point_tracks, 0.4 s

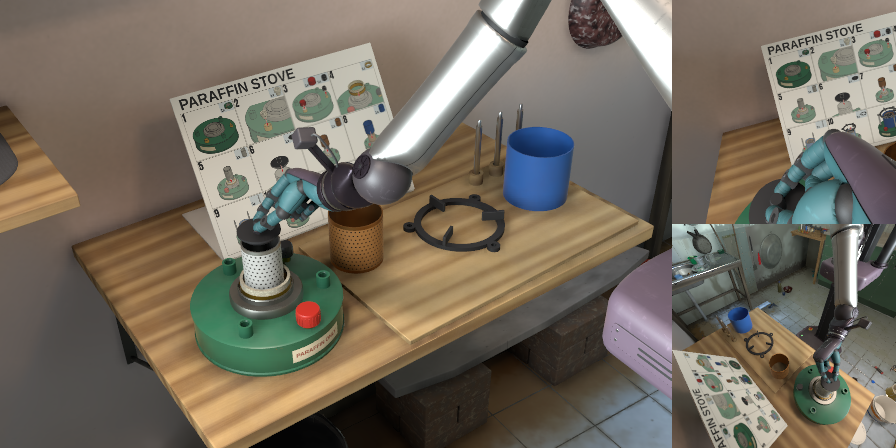R -110 -4 1213, -71 63 32, -11 -55 83, 2, tips 15 35 124, 16 59 125, 7 45 63, -10 43 56, -22 42 50. Base. Camera 868, -4 -83 -56
0: (317.4, 167.6, 1.175)
1: (260.4, 224.5, 1.204)
2: (259.8, 216.3, 1.222)
3: (0.015, 0.035, 0.124)
4: (0.016, 0.059, 0.125)
5: (0.007, 0.045, 0.063)
6: (-0.010, 0.043, 0.056)
7: (-0.022, 0.042, 0.050)
base: (0.000, 0.000, 0.000)

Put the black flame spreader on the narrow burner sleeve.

0: (317.6, 172.6, 1.179)
1: (260.8, 228.8, 1.208)
2: (260.2, 221.4, 1.225)
3: (0.016, 0.045, 0.121)
4: (0.018, 0.050, 0.122)
7: (-0.021, 0.042, 0.050)
